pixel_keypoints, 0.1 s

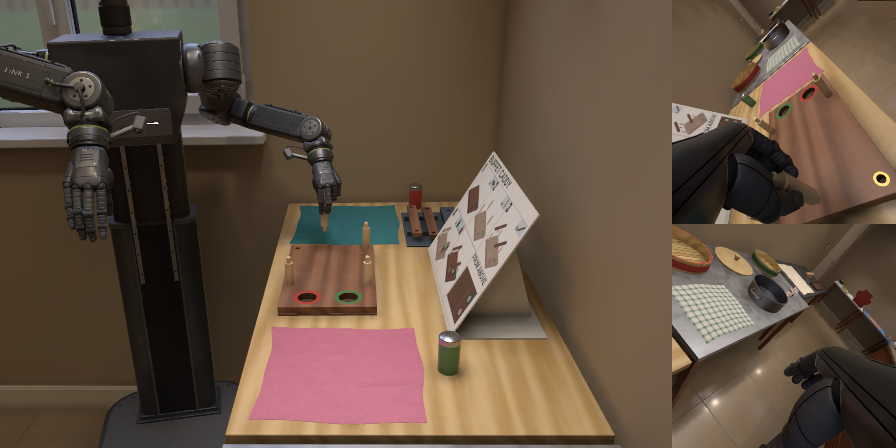R -367 -4 1010, 2 92 38, 18 37 -91, 81, tips 13 -10 103, 18 89 104, 3 90 105, -11 90 102, -24 88 86. L -32 -38 1611, 6 94 33, -25 -30 92, 11, tips 13 -26 104, 20 -49 105, 5 -51 105, -8 -36 47, -18 -35 43. Base. Camera 700, -2 -92 -38

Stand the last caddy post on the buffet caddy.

R256385500274478500264513500 L463415499465482495466487501t501492498i499504498m500503498r500500500l500500500 B500500500
